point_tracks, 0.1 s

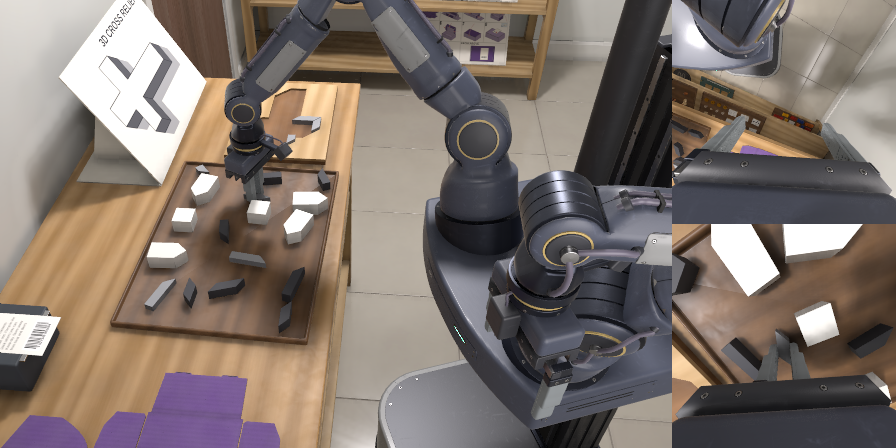R -169 -65 1380, 1 72 69, -47 61 -63, 16. L 206 157 749, 1 72 69, 26 66 -70, 110. Base. Camera 930, -1 -72 -69
0: (248.0, 145.7, 1.297)
1: (258.7, 186.9, 1.391)
2: (249.1, 197.0, 1.368)
10: (537.3, 292.9, 0.666)
11: (544.0, 411.2, 0.704)
12: (492.1, 317.8, 0.795)
base: (0.000, 0.000, 0.000)

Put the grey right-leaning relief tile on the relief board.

0: (246.7, 139.5, 1.286)
1: (256.7, 182.3, 1.378)
2: (248.9, 190.5, 1.360)
10: (537.6, 292.9, 0.666)
11: (544.1, 411.2, 0.704)
12: (492.3, 317.9, 0.795)
